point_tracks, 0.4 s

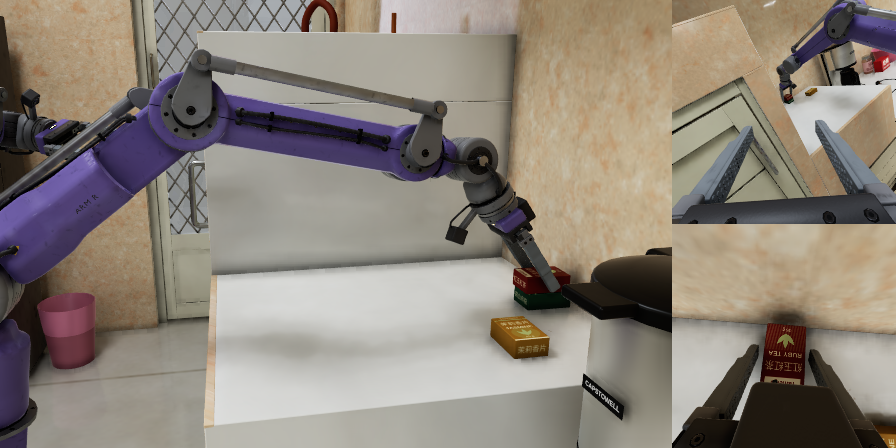R 335 85 964, 56 77 30, 18 24 -95, 65. L -424 -148 1108, 95 17 -25, -30 55 -78, 80. Camera 370, 0 -97 -25
0: (503.9, 218.4, 0.928)
1: (526.2, 266.6, 1.004)
2: (552.4, 283.5, 0.923)
10: (57.8, 136.2, 1.138)
11: (94.5, 156.8, 1.069)
12: (126.1, 133.1, 1.147)

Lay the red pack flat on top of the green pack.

0: (501.9, 213.6, 0.925)
1: (522.2, 260.9, 1.009)
2: (553.0, 280.6, 0.913)
10: (57.7, 136.2, 1.138)
11: (94.4, 156.8, 1.069)
12: (126.1, 133.1, 1.147)
